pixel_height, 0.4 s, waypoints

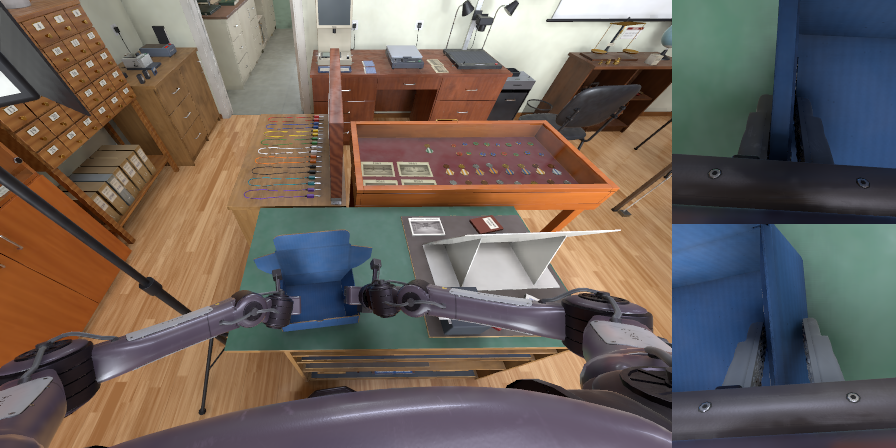R 52 739 321, -31 84 44, 95 30 10, 28. L -169 766 299, -15 89 44, 99 11 10, 16. Base. Camera 788, 0 77 63, 100 0 0

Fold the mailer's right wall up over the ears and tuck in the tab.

R353294029502500471483 L282303013502500501499 B500500500
